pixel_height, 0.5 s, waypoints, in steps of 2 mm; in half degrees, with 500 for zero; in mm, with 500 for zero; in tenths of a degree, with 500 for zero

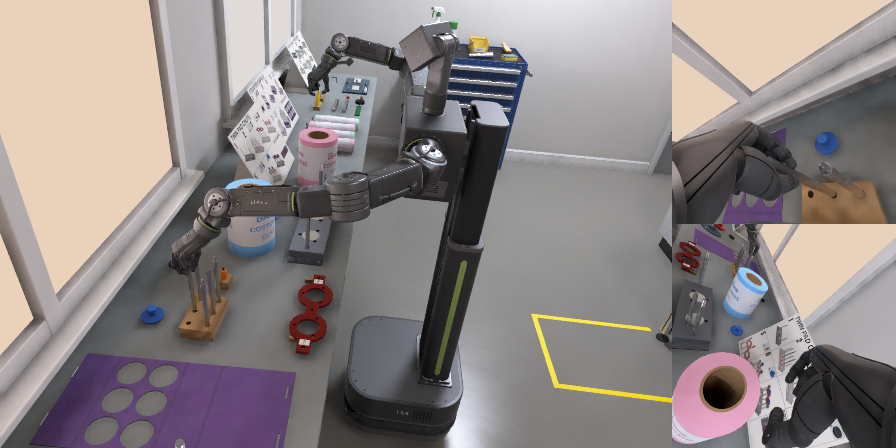R -35 599 1804, 0 100 0, -78 0 -62, 20, tips 14 16 91, 14 61 91, 5 36 62, -9 33 56, -18 33 50. L -320 760 938, 0 100 0, 92 0 40, 4, tips 13 -31 105, 20 -48 105, 5 -48 105, -8 -35 48, -18 -34 43. Base. Camera 1735, 3 55 84, 100 -5 0

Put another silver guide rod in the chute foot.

R318094568500500500501t500499500i500500500m500500499r500501499l500499499 L182217557500501500496t501489496i499504499m500506497r500499499l500499499 B500500499
